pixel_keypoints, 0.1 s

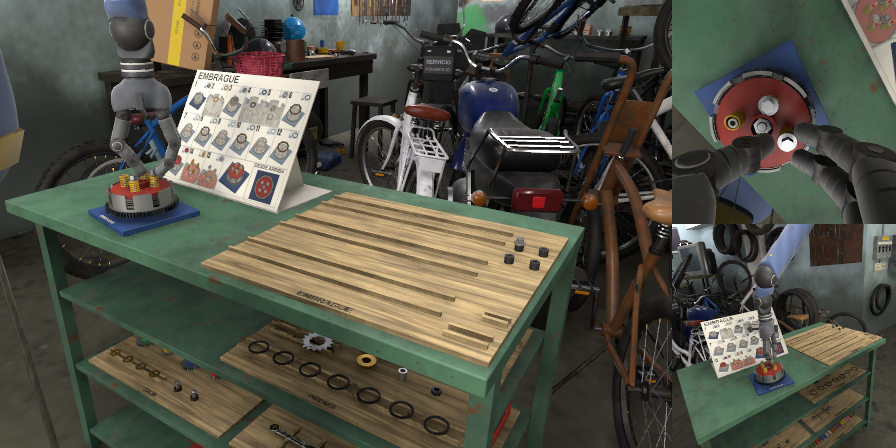R -382 -120 1086, 0 93 38, 97 -9 23, 18, tips 0 -21 176, 15 19 178, -15 19 178. Base. Camera 403, 0 -93 -37

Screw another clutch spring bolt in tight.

R307324500307413501323412499t500503500i500497500m500497500 B500500500
